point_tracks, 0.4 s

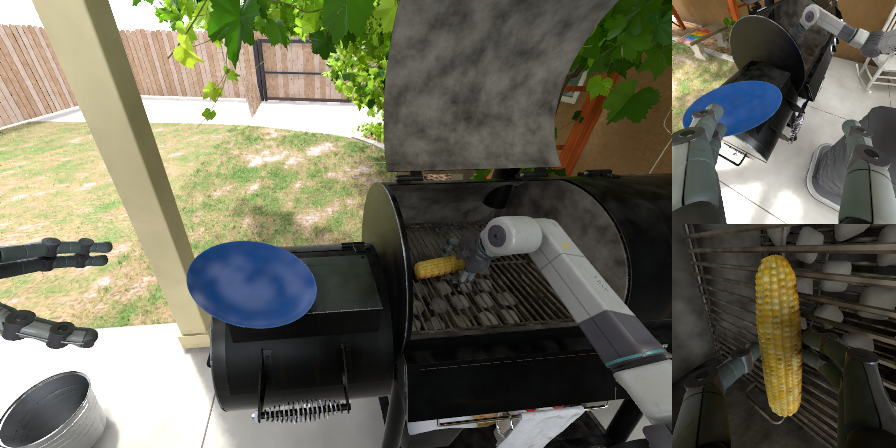R 317 115 786, -17 39 90, 22 91 -36, 44, tips 0 -34 146, 12 27 147, -12 28 147. L -297 78 340, 73 22 65, 49 50 -72, 126, tips 0 75 145, 12 -74 147, -12 -74 147. Camera 1461, 1 -84 -54
0: (475.4, 251.3, 0.678)
1: (444.6, 253.5, 0.798)
2: (452.9, 275.6, 0.775)
3: (0.000, -0.034, 0.146)
4: (0.012, 0.027, 0.147)
5: (-0.012, 0.028, 0.147)
10: (-79.4, 278.4, 0.262)
11: (78.1, 335.1, 0.287)
12: (95.6, 252.7, 0.392)
13: (0.000, 0.075, 0.145)
14: (0.012, -0.074, 0.147)
15: (-0.012, -0.074, 0.147)

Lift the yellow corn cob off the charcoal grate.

0: (475.4, 251.4, 0.678)
1: (445.8, 256.7, 0.794)
2: (451.6, 272.3, 0.778)
3: (0.000, -0.004, 0.136)
4: (0.012, 0.009, 0.140)
5: (-0.012, 0.009, 0.141)
10: (-79.5, 278.4, 0.262)
11: (78.1, 335.1, 0.287)
12: (95.6, 252.5, 0.392)
